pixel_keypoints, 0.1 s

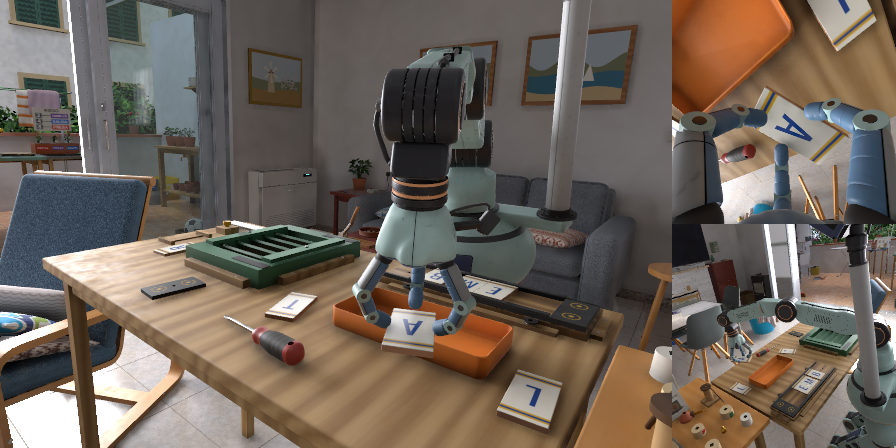R 93 115 525, 2 93 37, -26 36 -90, 50, tips 0 -29 135, 32 15 138, -32 15 138. Base. Camera 319, 3 -98 -21

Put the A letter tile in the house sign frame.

R579503502577621489572658515t500500500i490498497m509498497 B499490501
